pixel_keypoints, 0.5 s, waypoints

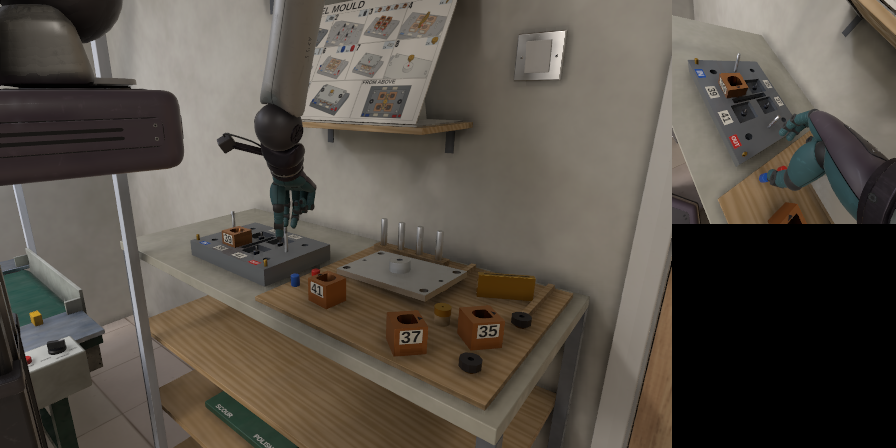R -102 5 859, -7 95 31, 16 -30 94, 57, tips 15 11 125, 24 83 126, 6 83 126, -10 41 66, -21 39 60. Base. Camera 380, -1 -96 -29

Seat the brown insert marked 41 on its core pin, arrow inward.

R487455404474558417501543394t500500500i500500500m501500500r500500499l500500500 B500500500
